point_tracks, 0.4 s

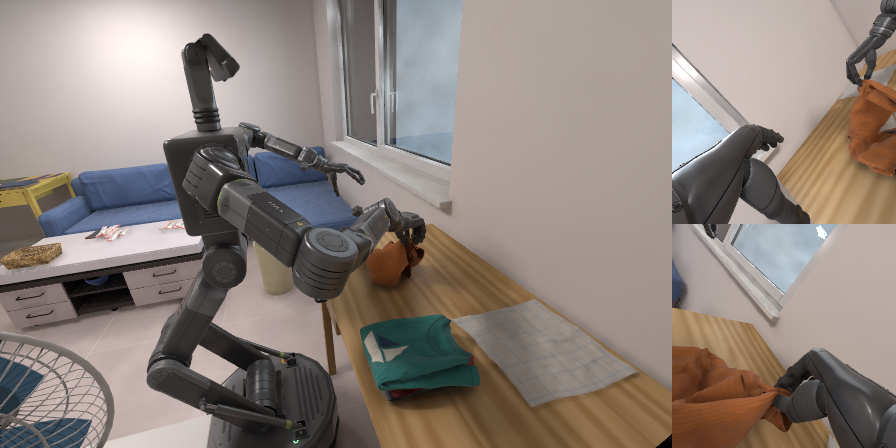R 226 51 953, 31 74 60, 59 -64 49, 0, tips 15 38 125, 22 52 126, 4 53 126, -12 48 122, -28 49 109. L 56 -148 1264, 50 84 20, -81 37 46, 96, tips 15 12 123, 21 -106 124, 4 -106 125, -13 -107 122, -29 -104 102. Base. Camera 1362, -7 -92 -39
0: (400.2, 209.9, 0.881)
1: (405.6, 241.4, 0.948)
2: (408.6, 237.1, 0.958)
3: (0.015, 0.038, 0.125)
4: (0.022, 0.052, 0.126)
5: (0.004, 0.053, 0.126)
6: (-0.012, 0.048, 0.122)
7: (-0.028, 0.049, 0.109)
10: (333.9, 161.7, 1.240)
11: (337.1, 193.1, 1.290)
12: (360.2, 181.1, 1.237)
13: (0.015, 0.012, 0.123)
14: (0.021, -0.106, 0.124)
15: (0.004, -0.106, 0.125)
16: (-0.013, -0.107, 0.122)
17: (-0.029, -0.104, 0.102)
base: (0.000, 0.000, 0.000)

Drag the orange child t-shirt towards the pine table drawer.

0: (407.8, 229.7, 0.869)
1: (411.4, 261.5, 0.933)
2: (414.5, 257.2, 0.943)
3: (0.019, 0.070, 0.109)
4: (0.019, 0.033, 0.117)
5: (0.005, 0.042, 0.120)
6: (-0.012, 0.047, 0.122)
10: (335.2, 162.8, 1.234)
11: (337.9, 194.3, 1.284)
12: (361.5, 182.6, 1.233)
17: (-0.028, -0.104, 0.102)
